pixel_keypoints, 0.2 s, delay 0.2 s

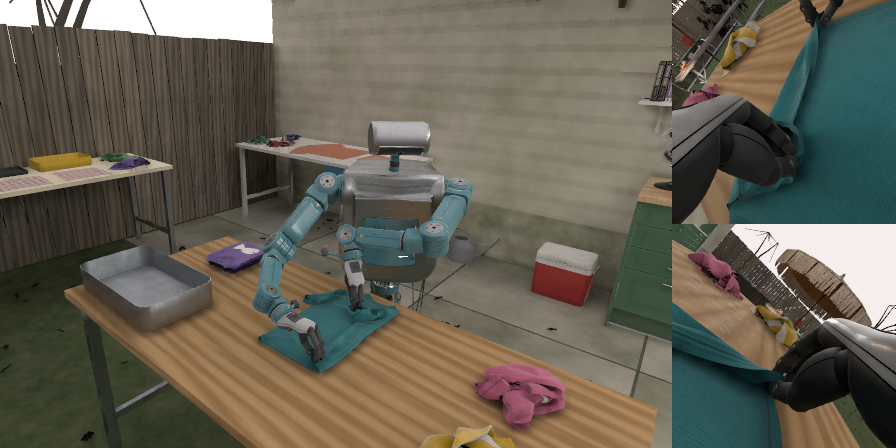R -53 360 1180, 37 93 -6, 62 -30 -73, 1, tips 16 41 123, 22 56 125, 4 56 124. L 56 258 1427, -2 94 34, -30 -33 89, 0, tips 15 -43 122, 21 -57 125, 4 -54 124. Base. Camera 1576, 2 -94 -34

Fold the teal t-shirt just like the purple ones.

R463636503478697499481696504t501508497i499494498m500498499 L516571505514618505516623505t501494498i500506498m500501499 B500500500
